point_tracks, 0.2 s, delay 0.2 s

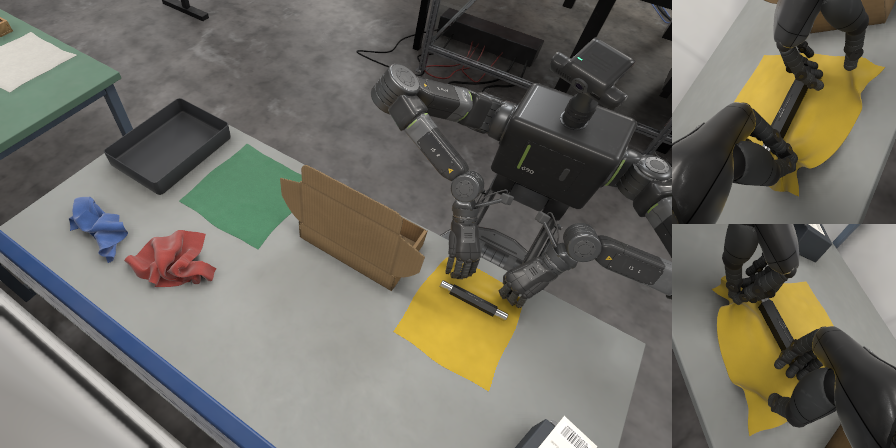R 331 109 1180, -3 59 80, 4 80 -59, 30, tips 14 26 124, 23 72 128, 3 70 127, -13 73 123, -29 71 111. L 439 173 1139, -3 59 81, 93 -27 24, 0, tips 14 -40 125, 21 -45 124, 8 -51 127, -13 -47 122, -28 -49 110. Base. Camera 1883, 3 -59 -80
0: (473.6, 238.4, 1.084)
1: (458.9, 256.2, 1.195)
2: (462.7, 272.4, 1.166)
3: (0.014, 0.026, 0.124)
4: (0.023, 0.072, 0.128)
5: (0.003, 0.070, 0.127)
6: (-0.013, 0.073, 0.123)
7: (-0.029, 0.071, 0.111)
10: (525.2, 266.9, 1.042)
11: (510.8, 289.9, 1.141)
12: (504.2, 292.3, 1.136)
13: (0.014, -0.040, 0.125)
14: (0.021, -0.045, 0.124)
15: (0.008, -0.051, 0.127)
16: (-0.013, -0.047, 0.122)
17: (-0.028, -0.049, 0.110)
base: (0.000, 0.000, 0.000)

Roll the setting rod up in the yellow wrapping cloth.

0: (473.0, 236.0, 1.088)
1: (457.4, 250.6, 1.206)
2: (463.6, 273.8, 1.163)
3: (0.015, 0.014, 0.124)
4: (0.022, 0.079, 0.125)
5: (0.004, 0.081, 0.126)
6: (-0.013, 0.080, 0.122)
7: (-0.028, 0.081, 0.110)
10: (525.1, 267.0, 1.042)
11: (510.8, 290.0, 1.141)
12: (504.2, 292.4, 1.136)
13: (0.019, -0.075, 0.108)
14: (0.019, -0.029, 0.116)
15: (0.005, -0.039, 0.120)
17: (-0.027, -0.050, 0.110)
